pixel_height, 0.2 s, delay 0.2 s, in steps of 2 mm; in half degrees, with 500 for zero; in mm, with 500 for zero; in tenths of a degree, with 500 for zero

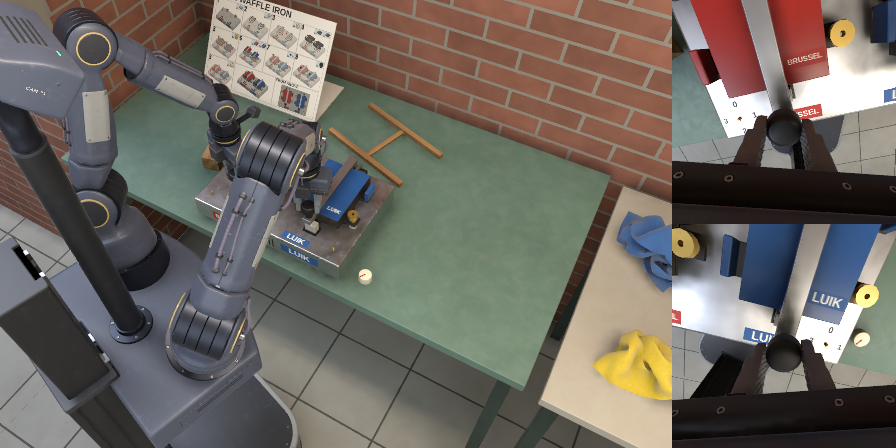R -80 1102 913, 0 100 0, 98 0 -18, 34. L -264 1100 1019, 1 100 0, 67 0 -75, 33. Base. Camera 2096, -1 79 61, 100 1 0

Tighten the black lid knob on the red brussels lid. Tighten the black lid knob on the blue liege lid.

R307205497500609500467 L235173497501610500467 B500500500
